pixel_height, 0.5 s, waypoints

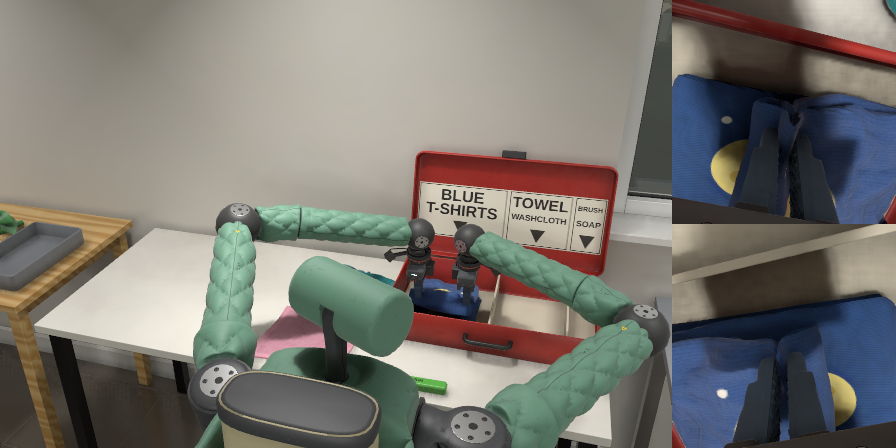R 352 1061 1631, 4 99 12, -31 13 -94, 7. L 217 1062 1677, 4 99 13, 31 -13 94, 9. Base. Camera 1146, -1 44 90, 100 3 0

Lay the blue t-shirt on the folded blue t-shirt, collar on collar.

R464311060497500501497 L415304058496500501496 B500500500
